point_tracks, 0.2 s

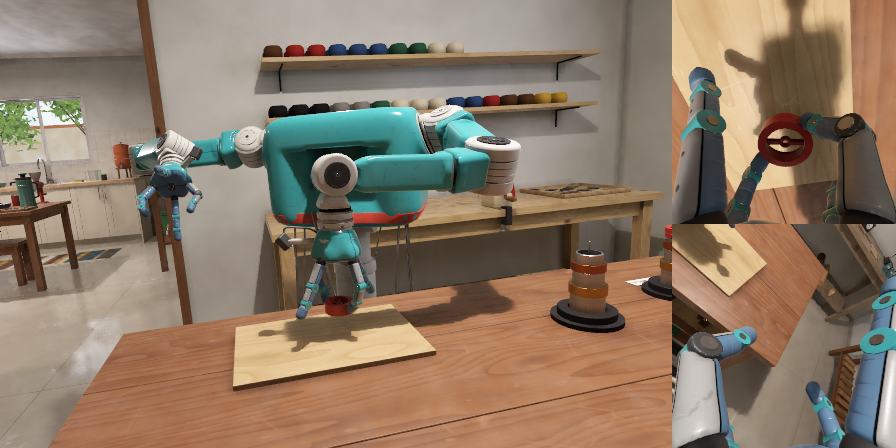R -342 -28 847, 20 71 -68, -98 9 -19, 69, tips 0 -42 123, 96 0 109, 0 41 123, -94 0 111. L 4 131 701, 4 99 15, -70 -8 71, 44, tips 0 29 123, 82 0 120, 0 -29 123, -82 0 120. Base. Camera 319, -7 -98 -18
0: (171.7, 172.4, 0.928)
1: (190.4, 207.2, 0.855)
2: (144.3, 210.9, 0.838)
3: (0.000, -0.042, 0.123)
4: (0.096, 0.000, 0.109)
5: (0.000, 0.041, 0.123)
6: (-0.094, 0.000, 0.111)
10: (334.8, 230.6, 0.683)
11: (324.6, 296.5, 0.724)
12: (351.3, 304.6, 0.678)
13: (0.000, 0.029, 0.123)
14: (0.082, 0.000, 0.120)
15: (0.000, -0.029, 0.123)
16: (-0.082, 0.000, 0.120)
base: (0.000, 0.000, 0.000)

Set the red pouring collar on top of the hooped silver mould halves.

0: (171.8, 172.4, 0.928)
1: (190.4, 207.2, 0.855)
2: (144.3, 210.9, 0.838)
3: (0.000, -0.041, 0.123)
6: (-0.097, 0.000, 0.108)
10: (342.8, 225.9, 0.682)
11: (335.1, 293.0, 0.717)
12: (356.1, 299.0, 0.682)
13: (0.000, 0.017, 0.119)
14: (0.085, 0.000, 0.118)
15: (0.000, -0.012, 0.117)
16: (-0.085, 0.000, 0.118)
